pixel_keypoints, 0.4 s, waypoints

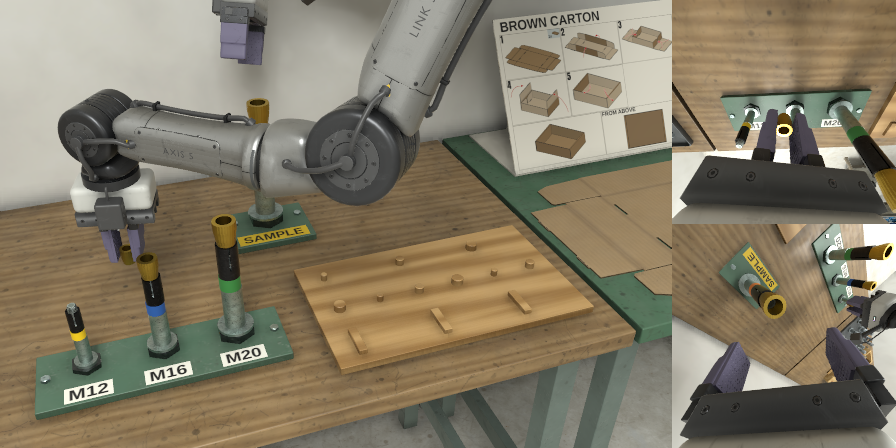R -146 -264 1089, -8 98 16, -11 15 -98, 94. L -277 30 926, 1 84 55, 100 -6 7, 19. Base. Camera 672, -1 -84 -55

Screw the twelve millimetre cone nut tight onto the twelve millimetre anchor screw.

R411134500 L213440417248563426223571420 B500500500
